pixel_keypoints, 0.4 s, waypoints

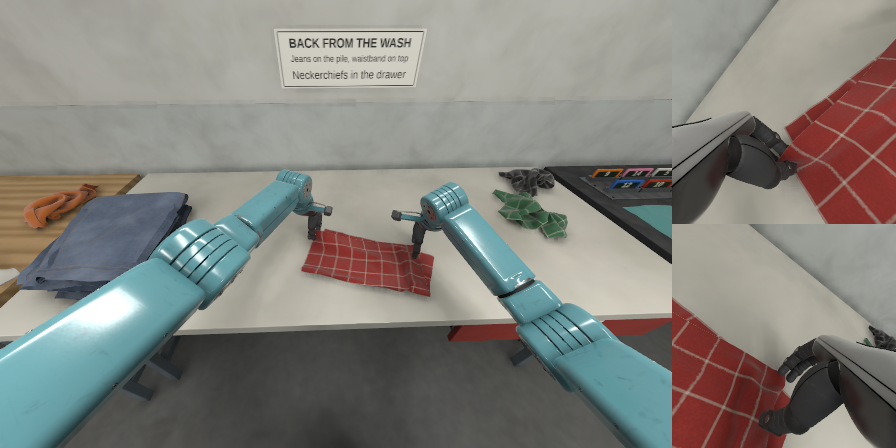R 227 64 665, -6 83 56, 34 -51 79, 53, tips 15 13 124, 21 81 125, 4 81 125. L -70 38 721, -5 88 48, -22 46 -86, 0, tips 16 -46 122, 23 -53 126, 3 -46 123. Base. Head 0 42. Camera 1357, 0 -74 -67

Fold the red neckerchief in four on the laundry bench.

R588485517576547523578528511t500500500i500499500m500499500 L477463500t503477488i497520490m501505497 B500500500 E500501
